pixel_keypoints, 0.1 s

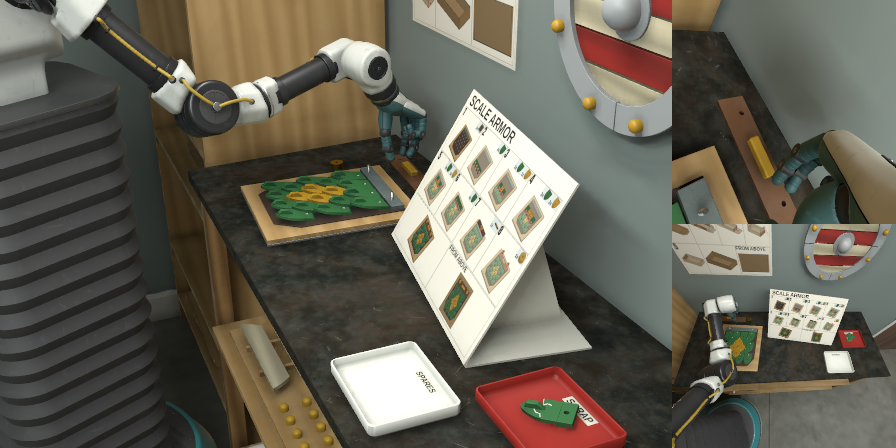R 127 -144 1807, 4 94 33, 69 -26 67, 32, tips 15 23 124, 24 70 126, 6 71 125, -10 40 66, -21 39 60. Base. Camera 748, -4 -90 -44

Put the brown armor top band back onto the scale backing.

R567304514558392522576386513t500504500i500496500m500498500r500500499l500500499 B500500500
